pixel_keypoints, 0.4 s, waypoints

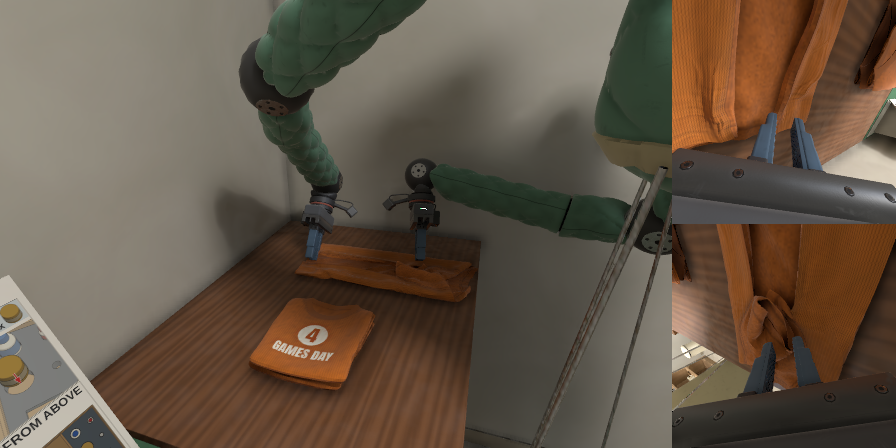R 210 78 999, -6 98 -18, 9 18 98, 22. L -63 80 1051, -18 95 -24, -30 -28 -91, 19. Base. Camera 501, -4 -93 -38

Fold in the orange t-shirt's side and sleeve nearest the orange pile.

R585465501584533500582537500 L485470499474532503479535496 B500500500
